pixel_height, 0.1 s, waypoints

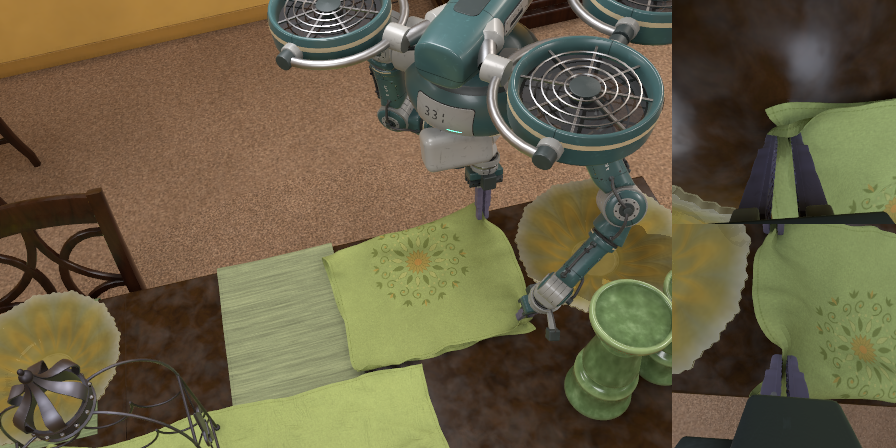R 195 1382 1007, -2 96 -29, -97 -8 -21, 5. L 273 1493 779, -14 96 26, -97 -8 -21, 15. Camera 1510, -10 80 59, 99 12 0

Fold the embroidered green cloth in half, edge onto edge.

R481213128501500499499 L523314014500500501494
